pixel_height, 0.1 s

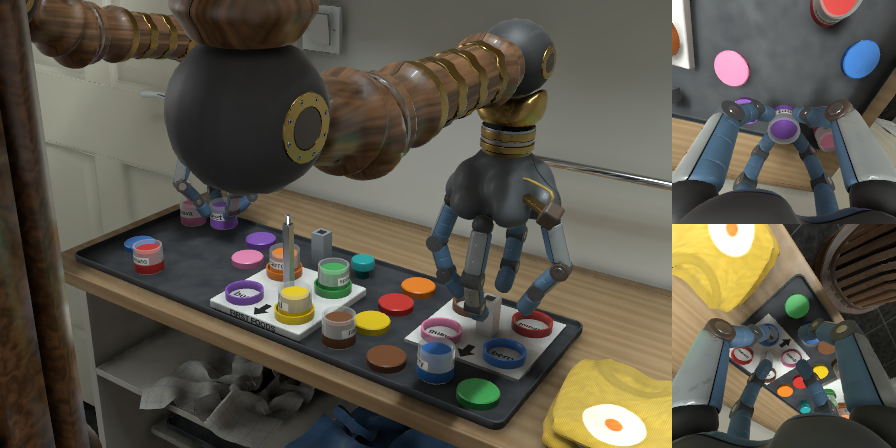R 192 449 842, 0 100 0, -86 0 51, 62, tips 0 -41 179, 41 0 179, 0 41 179, -41 0 179. L -190 506 1258, 0 100 0, -90 0 -43, 40, tips 0 30 178, 30 0 178, 0 -30 178, -30 0 178. Base. Camera 571, 0 39 92, 100 -1 0

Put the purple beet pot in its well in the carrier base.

R491291122500500500500i500500500m500500500r500500500 L217208077500491500485t500487494i481500491m500520490r520500490 B500500500
